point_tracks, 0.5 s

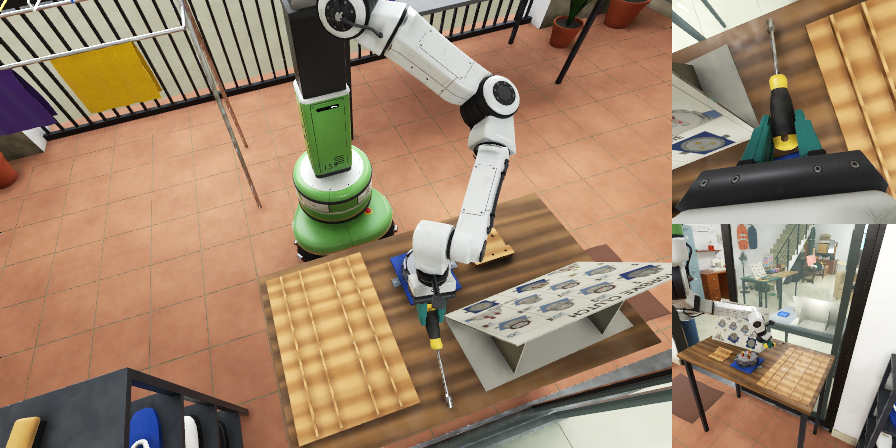R 229 224 812, 12 85 51, -99 15 -2, 32. Base. Camera 884, -7 -56 -83
0: (430.8, 277.4, 0.751)
1: (440.1, 313.9, 0.813)
2: (419.1, 317.2, 0.812)
base: (0.000, 0.000, 0.000)

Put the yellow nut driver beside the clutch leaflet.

0: (425.6, 282.9, 0.801)
1: (433.3, 316.5, 0.864)
2: (416.0, 319.3, 0.863)
